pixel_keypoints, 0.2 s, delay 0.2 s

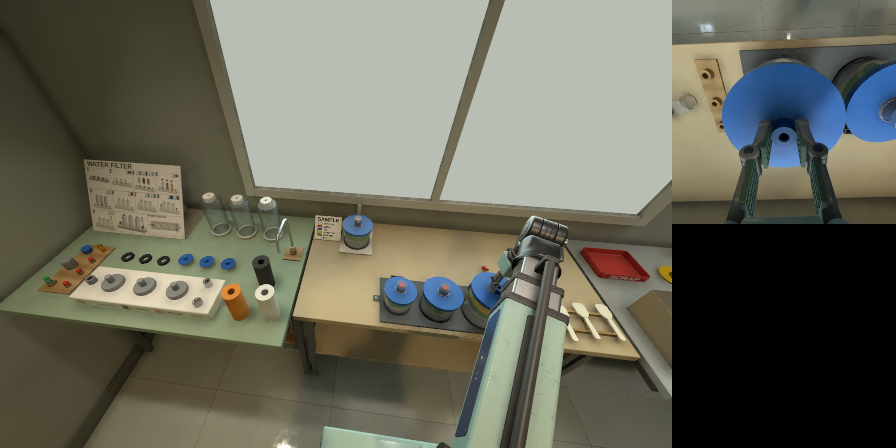R 471 184 765, 1 70 71, -99 -8 9, 25. Base. Camera 801, 0 -74 -67

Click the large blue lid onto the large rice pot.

R678563516664599515653597513 B500500500
